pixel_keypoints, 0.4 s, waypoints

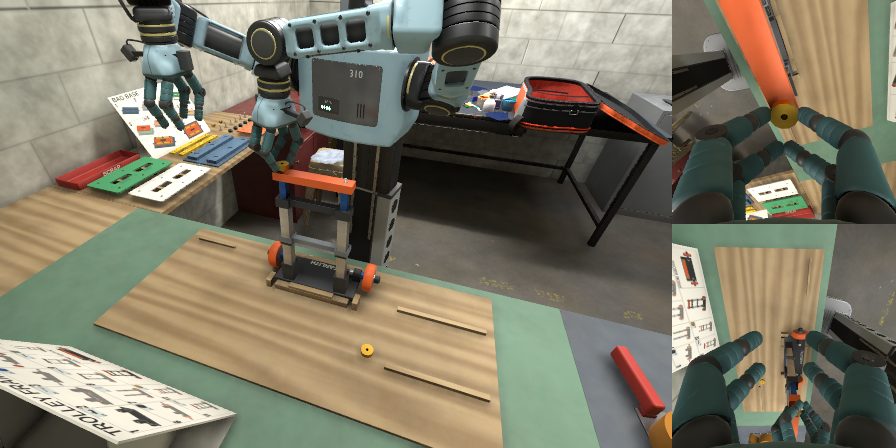R -314 -216 652, -2 80 59, 29 -56 77, 40, tips 18 -28 131, 19 28 131, -19 28 131, -19 -28 131. L -126 -137 679, -9 78 63, -64 44 -63, 22, tips 19 19 131, 19 -19 131, -19 -7 127, -19 7 127. Base. Camera 652, 3 -81 -58

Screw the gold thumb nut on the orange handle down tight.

R328241500336346504354334497t500500500i500500500m500500500r500500500 L442315503442400529454402484t500489497i500517494m500502499r500497499 B500500500
